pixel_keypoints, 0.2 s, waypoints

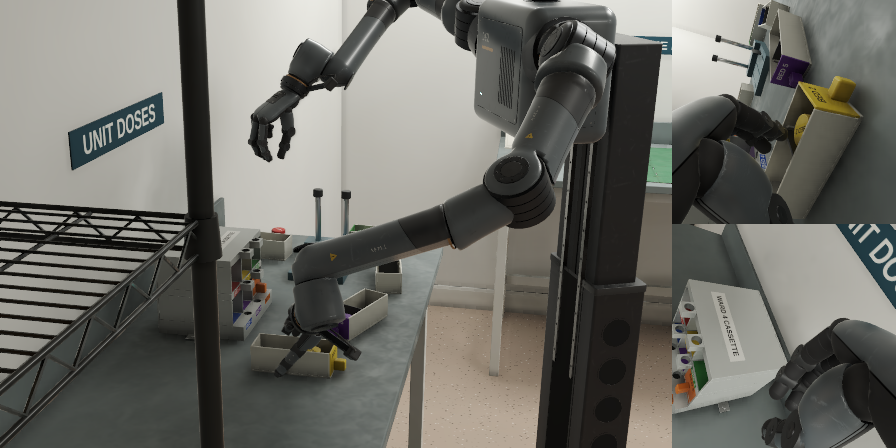R -134 -153 1926, -1 95 32, -85 16 -50, 16, tips 17 30 123, 25 63 124, 6 63 124, -13 41 66. L -77 225 1577, -50 69 53, -29 44 -85, 96, tips 17 10 123, 29 -104 124, 6 -104 125, -13 -40 67. Base. Camera 771, 0 -95 -31

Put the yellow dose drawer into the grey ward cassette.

R437311500443392499431395501t500500500i500499500r500499499 L489631505444724505466669504t500500500i500500500m500500500r500500500 B500500500
